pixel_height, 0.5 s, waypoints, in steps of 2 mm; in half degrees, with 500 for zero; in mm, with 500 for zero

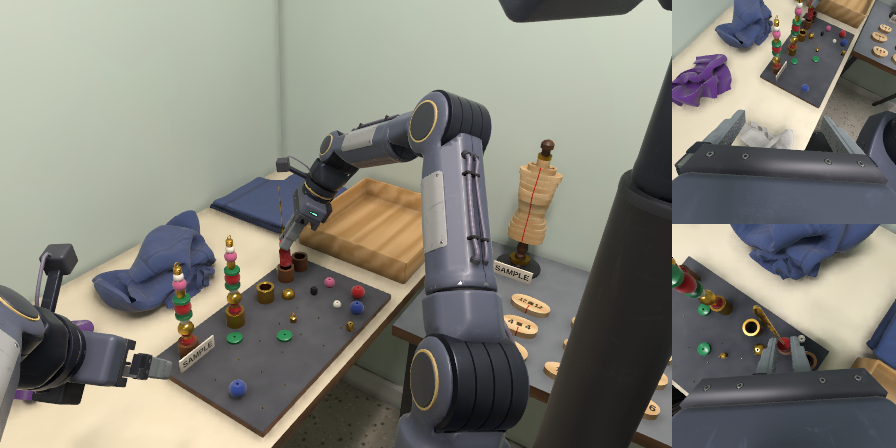R -86 595 941, -50 87 -6, -11 0 99, 18. L -245 461 452, 9 76 65, 99 0 -14, 110. Camera 1489, 2 51 86, 100 -3 0

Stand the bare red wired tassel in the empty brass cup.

R279248451500500500494 L112362514
